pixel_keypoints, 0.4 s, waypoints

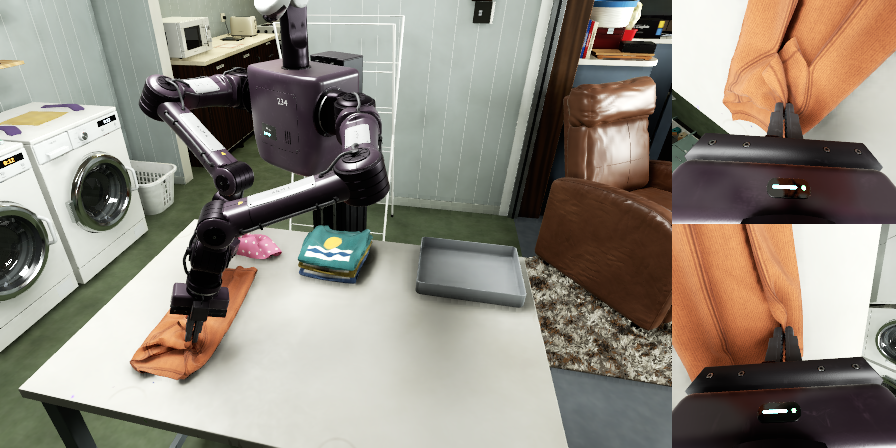R -346 129 1146, -38 85 36, -91 -41 -1, 4. L -311 241 935, -31 86 40, 91 15 38, 3. Base. Camera 1513, -1 -86 -51

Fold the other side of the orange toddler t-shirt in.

R381511497382576496363565498 L366593499373663503349663494 B500500500
